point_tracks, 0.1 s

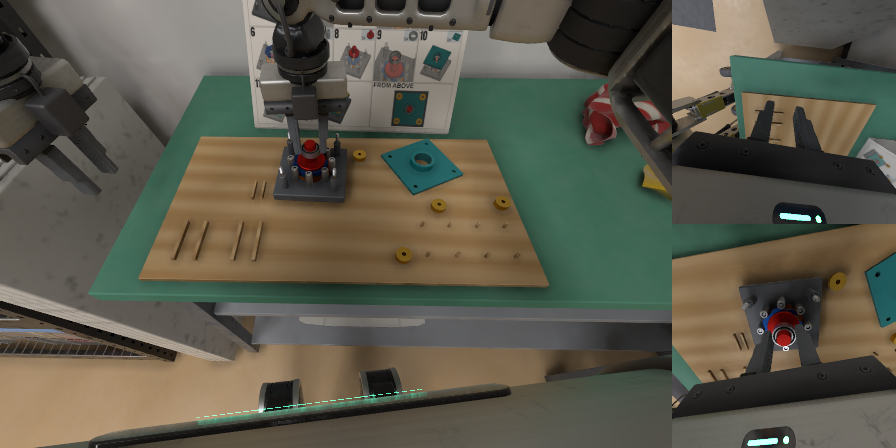R -43 -131 460, 0 56 83, 100 -6 4, 31. L -313 -64 362, 0 56 83, 14 -82 55, 28. Base. Head -6 56. Camera 391, 0 -56 -83
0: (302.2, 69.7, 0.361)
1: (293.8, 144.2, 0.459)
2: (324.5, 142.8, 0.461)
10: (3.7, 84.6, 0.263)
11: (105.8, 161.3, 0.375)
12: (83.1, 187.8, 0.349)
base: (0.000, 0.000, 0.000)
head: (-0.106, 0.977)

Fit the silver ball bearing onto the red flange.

0: (303.0, 78.1, 0.370)
1: (303.8, 149.0, 0.469)
2: (315.6, 148.4, 0.470)
10: (3.8, 84.4, 0.262)
11: (105.8, 161.3, 0.375)
12: (83.3, 187.5, 0.349)
